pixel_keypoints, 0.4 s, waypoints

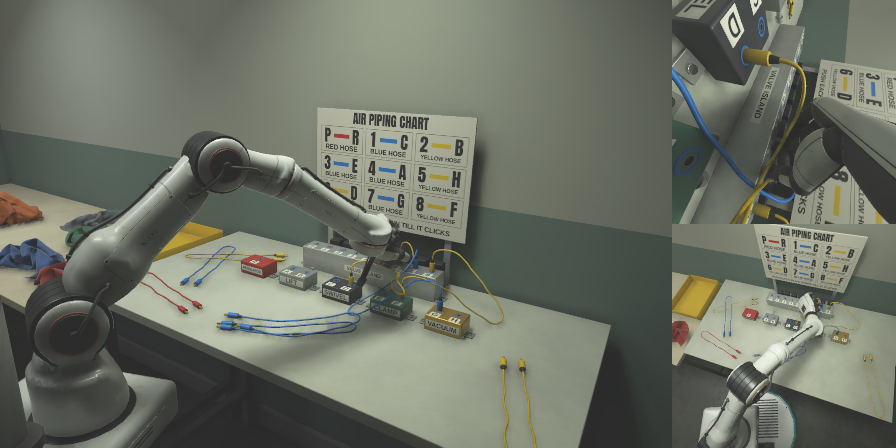R 188 90 1400, 73 33 60, -52 -30 80, 0, tips 24 52 155, 27 79 157, 10 64 89, -14 61 79, -31 60 72. Base. Camera 596, 1 -95 -30

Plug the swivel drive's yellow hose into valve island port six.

R536528501568550498562545503t502517492i503483491m500500500r500501500l501500500 B500500500
